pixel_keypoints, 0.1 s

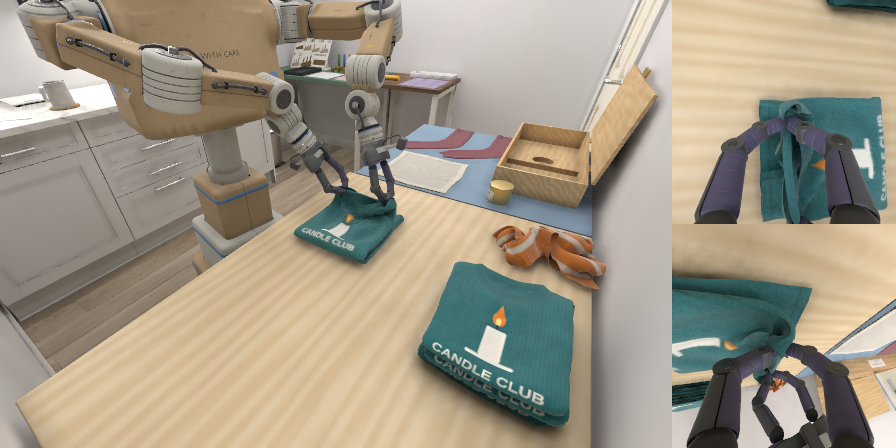R 20 -95 832, 61 66 43, 34 -71 62, 1, tips 0 -10 143, 0 8 143. L 130 -62 782, 28 94 21, -56 34 -76, 0, tips 0 10 145, 0 -7 144. Base. Camera 468, -1 -82 -57

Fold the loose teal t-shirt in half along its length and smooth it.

R479403514507453516509448510t500521489i500471482 L539399519549468518552466511t500489495i500513495 B500500500
